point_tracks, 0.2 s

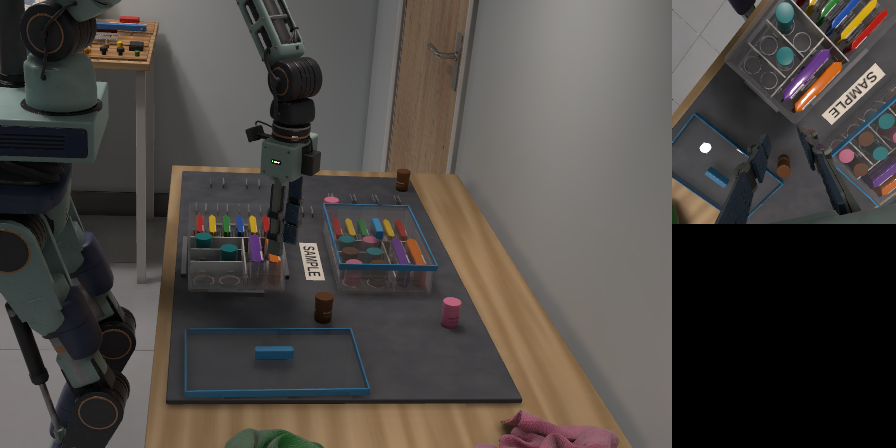R -90 23 1639, -9 91 40, 41 -33 85, 45. Base. Camera 822, 8 -91 -41
0: (287.2, 171.1, 1.591)
1: (273.6, 242.8, 1.611)
2: (291.1, 229.7, 1.667)
base: (0.000, 0.000, 0.000)

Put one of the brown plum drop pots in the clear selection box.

0: (307.4, 181.7, 1.566)
1: (292.2, 254.0, 1.587)
2: (313.0, 241.4, 1.640)
